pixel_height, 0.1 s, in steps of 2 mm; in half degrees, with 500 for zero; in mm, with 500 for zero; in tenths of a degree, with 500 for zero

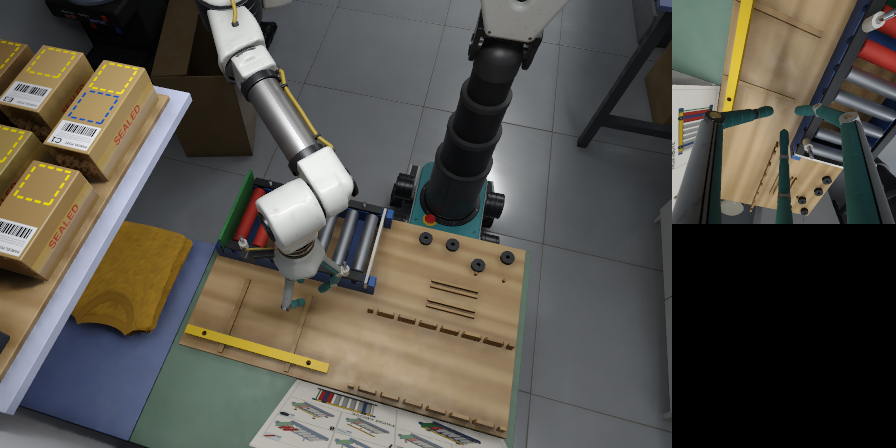R -68 873 349, 3 100 2, 44 -3 90, 38, tips 0 -25 199, 22 13 200, -22 13 199. Base. Camera 1765, -1 87 49, 100 2 0

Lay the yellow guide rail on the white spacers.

R278314435499489502500t500501500i500500500m500500500
